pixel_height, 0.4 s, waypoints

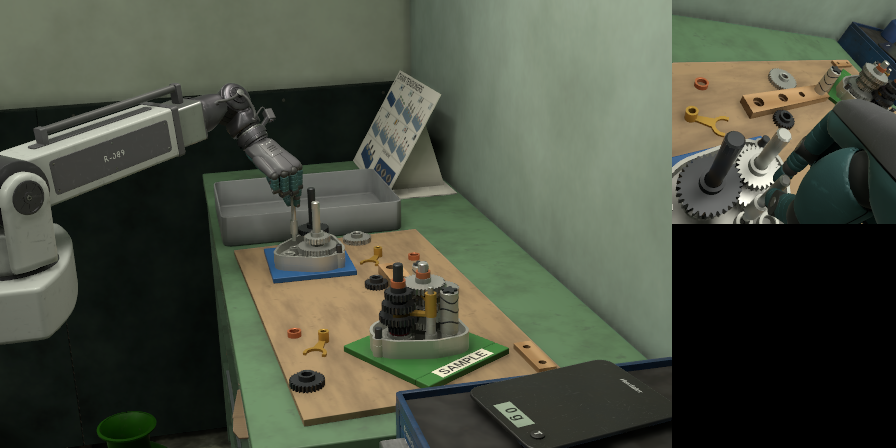R -115 543 1838, 11 99 13, 75 1 -67, 0, tips 15 42 122, 16 61 122, 7 33 71, -8 29 64, -17 31 56. Base. Camera 695, -1 31 95, 100 4 0

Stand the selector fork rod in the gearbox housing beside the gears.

R289202146498500498500t503516493i502486496m500500499r500500499l500500500 B500500500
